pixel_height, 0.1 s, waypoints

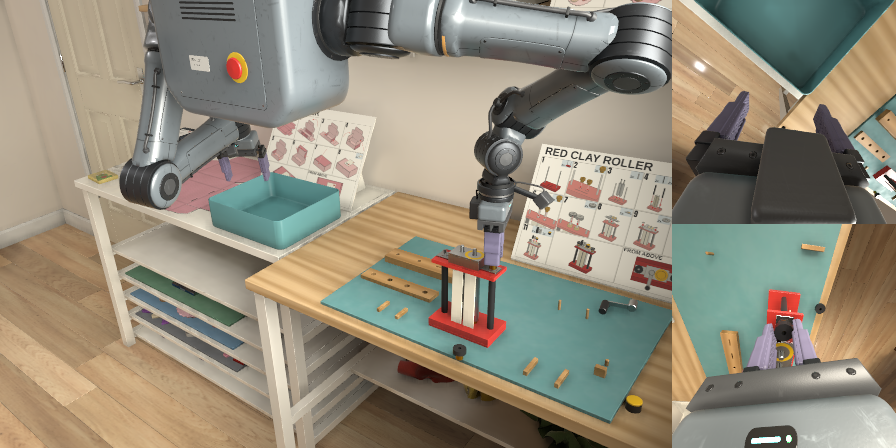R 265 583 1045, 0 100 0, -40 0 -92, 26. L -273 557 1512, 6 97 25, 98 -2 -19, 94. Base. Camera 783, -3 43 90, 100 7 0

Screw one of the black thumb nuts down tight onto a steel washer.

R493254200500545500475 L247174226 B499500500
